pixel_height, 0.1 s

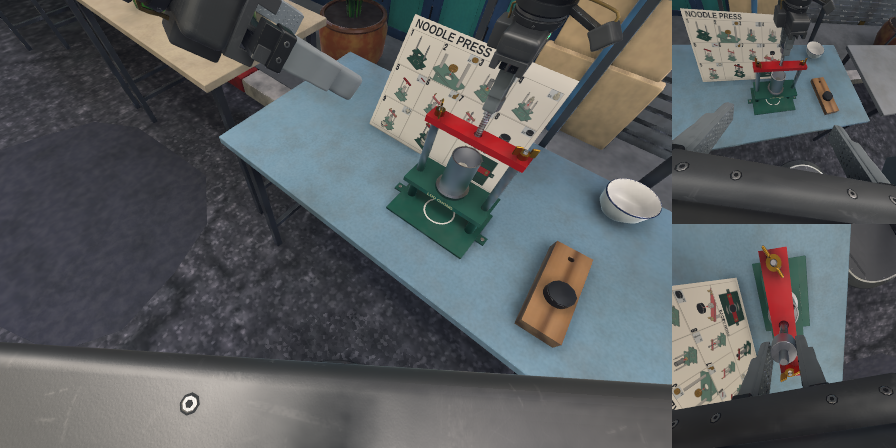R 263 329 441, 0 100 0, -60 0 -80, 27. L -20 158 285, 69 64 34, 45 -2 -89, 110. Base. Camera 670, 0 85 52, 100 0 0

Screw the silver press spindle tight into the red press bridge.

R496099340500566499474 L314046512500500500500 B500500500
